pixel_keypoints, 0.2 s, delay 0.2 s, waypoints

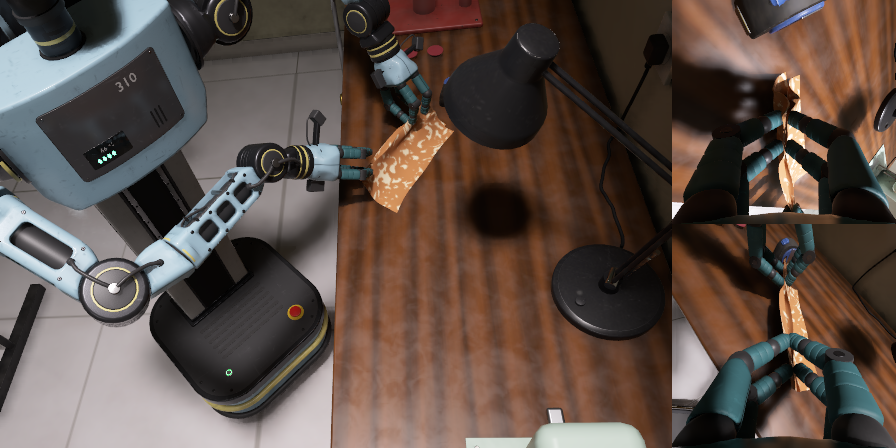R 49 -121 1046, 78 -9 62, 62 21 -76, 0, tips 19 1 130, 19 10 132, -19 18 129, -19 3 128. L 160 -222 1106, 47 75 47, 54 17 -82, 0, tips 18 9 129, 19 -7 128, -19 -7 128, -19 8 128. Camera 854, -14 -56 -81

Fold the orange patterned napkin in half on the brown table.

R474407499t500529477i500456461m500460473r500533467 L551257501581335501574335501t501474483i500536471m500536470r500463470
